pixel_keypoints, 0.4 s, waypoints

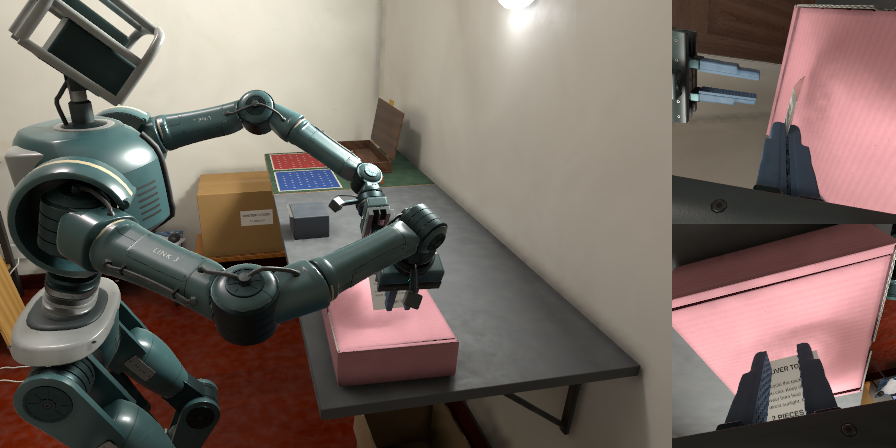R 116 147 949, -9 67 73, -99 3 -15, 24. L 97 72 1057, 13 83 -54, -8 55 83, 0. Base. Camera 666, 0 -92 -40

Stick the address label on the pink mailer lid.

R572557504 L535493506545569508546559504 B500500500
